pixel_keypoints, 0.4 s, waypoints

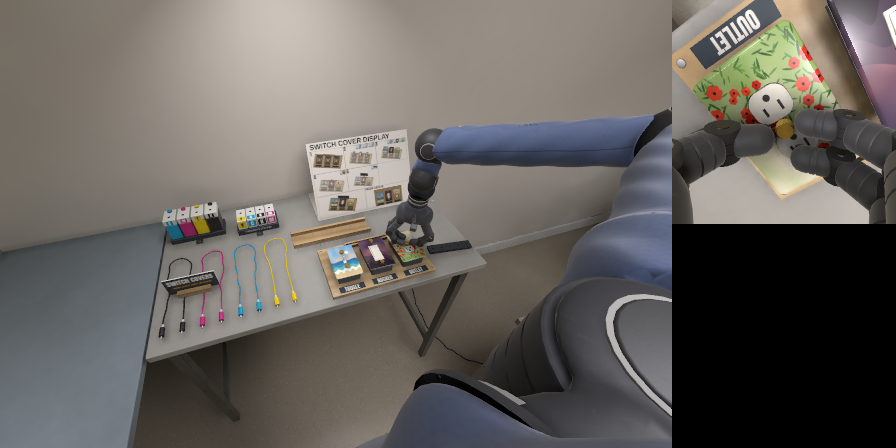R 244 64 973, 0 72 69, -95 -22 22, 13, tips 0 -19 159, 15 17 160, -15 16 160. Base. Head -32 43. Camera 1635, 0 -73 -69

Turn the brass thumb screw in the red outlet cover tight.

R574488499573523510563530488t500500500i500500500m500500500 B500500500
